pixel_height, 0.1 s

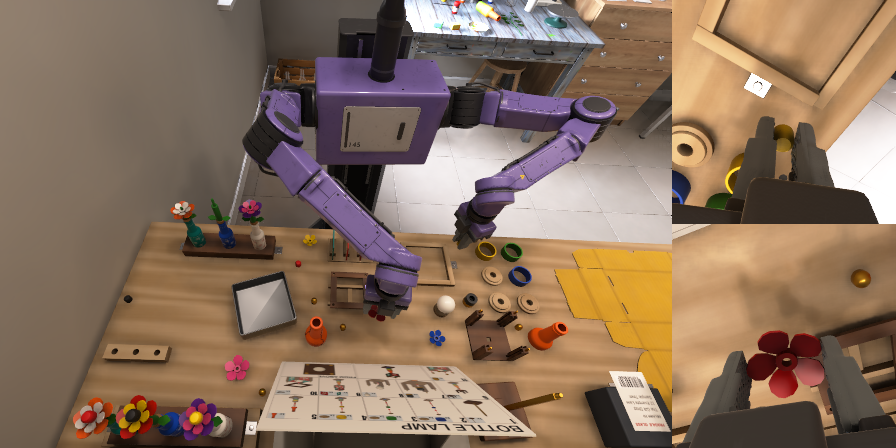R 146 742 283, 0 100 -1, -99 1 15, 54. L 390 747 486, 1 100 0, -33 0 94, 16. Base. Camera 833, 4 81 58, 100 -5 0

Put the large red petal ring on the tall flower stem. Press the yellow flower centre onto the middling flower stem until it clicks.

R357293145501490501498 L441233121500484500485 B500500500
